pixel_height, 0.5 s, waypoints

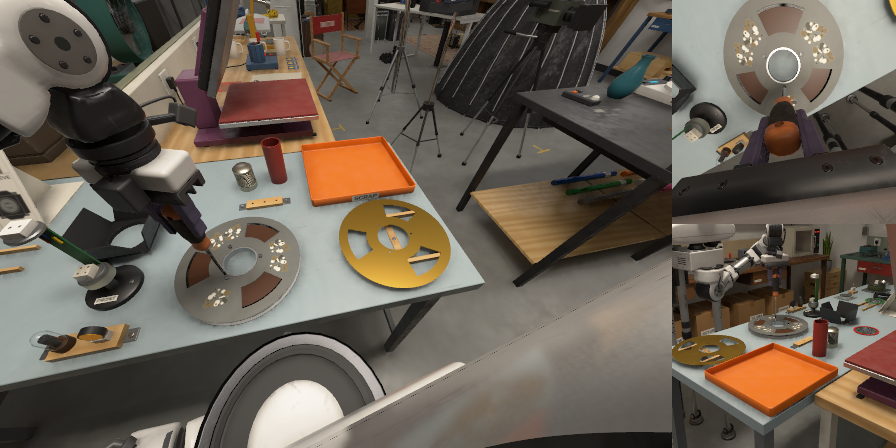R -229 261 219, -1 100 1, 99 1 -14, 31. Base. Camera 453, 0 76 65, 100 0 0

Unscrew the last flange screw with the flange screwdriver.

R183224193499629500490 B500501500
